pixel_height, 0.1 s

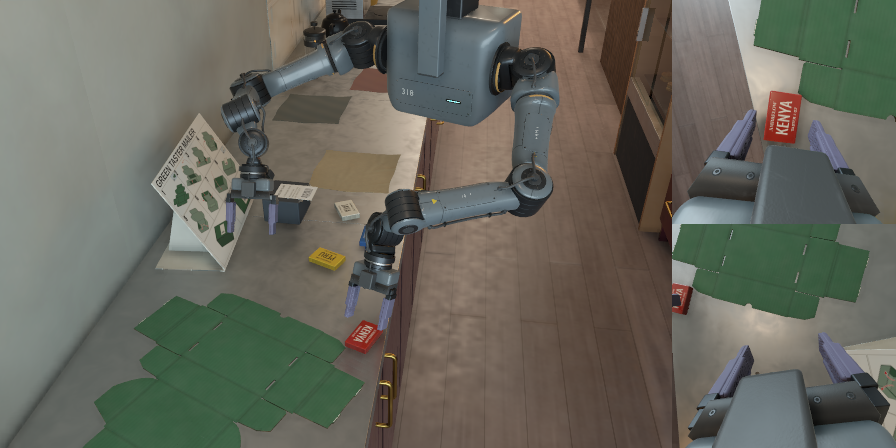R -244 901 1362, -7 87 -49, -99 0 15, 94. L 28 1006 1141, -23 90 -37, -84 0 55, 76. Base. Camera 1063, -2 55 84, 100 4 0

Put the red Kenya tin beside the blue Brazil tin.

R250227162 L366319054500497501500 B500500500
